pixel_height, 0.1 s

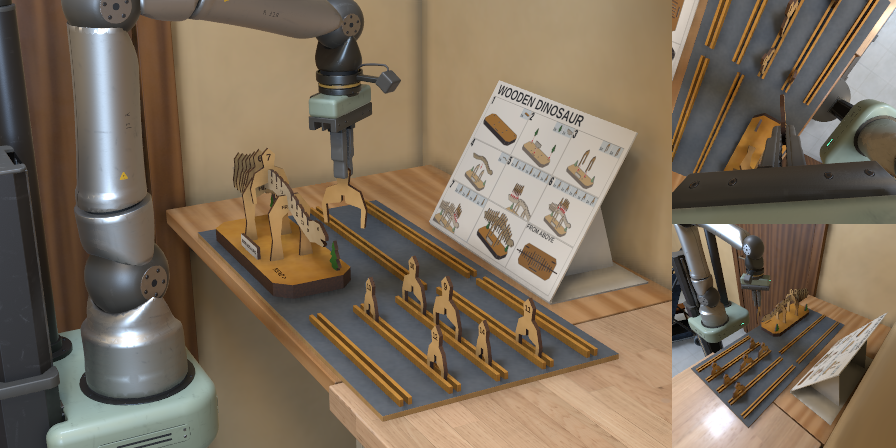R -5 508 1626, 1 100 0, -50 0 -87, 5. Base. Camera 750, -1 34 94, 100 3 0

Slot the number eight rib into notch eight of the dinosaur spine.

R329154253501481501495 B500500500
